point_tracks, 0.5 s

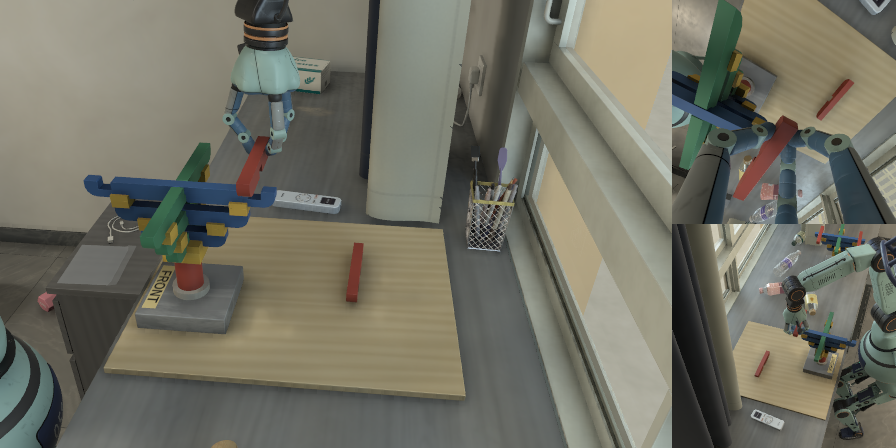R -105 -114 892, -7 86 51, 99 10 -3, 10, tips 0 -19 145, 6 9 141, -5 9 141. Base. Camera 1466, 3 -84 -54
0: (264.7, 65.3, 0.832)
1: (253.5, 144.9, 0.893)
2: (274.0, 146.8, 0.892)
3: (0.000, -0.019, 0.145)
4: (0.006, 0.009, 0.141)
5: (-0.005, 0.009, 0.141)
base: (0.000, 0.000, 0.000)

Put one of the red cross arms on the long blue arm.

0: (265.4, 82.7, 0.844)
1: (249.9, 159.5, 0.905)
2: (277.4, 162.5, 0.904)
3: (0.000, 0.012, 0.126)
4: (-0.018, -0.011, 0.117)
5: (0.020, -0.011, 0.117)
